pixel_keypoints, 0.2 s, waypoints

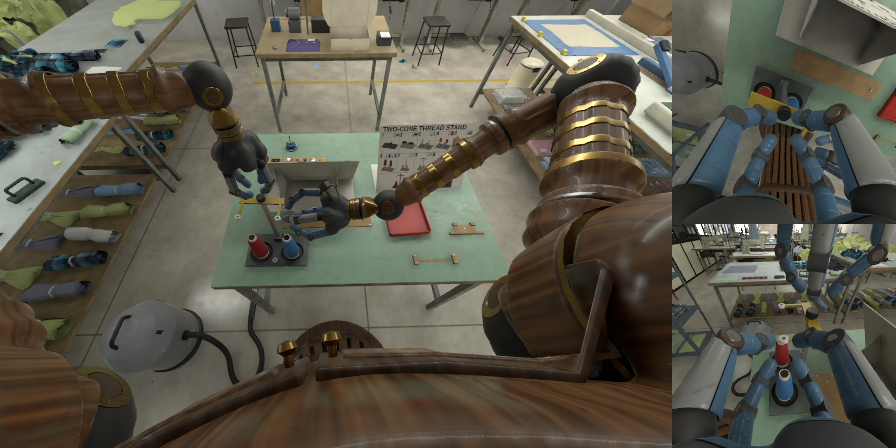R -130 -23 677, -95 10 30, 27 -24 93, 39, tips 0 -29 179, 30 0 179, 0 29 179, -29 0 179. L -240 -112 663, 0 52 86, 40 -78 47, 37, tips 0 28 178, 28 1 179, 0 -28 179, -27 0 179. Base. Head -11 58. Camera 862, 0 -52 -85

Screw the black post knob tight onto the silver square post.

R494481501452489507460485495t500500500i499500499m500499500r500500500 L402387475422426479411446478t500500500i500500500m500500500r500500500 B500501500 E500500
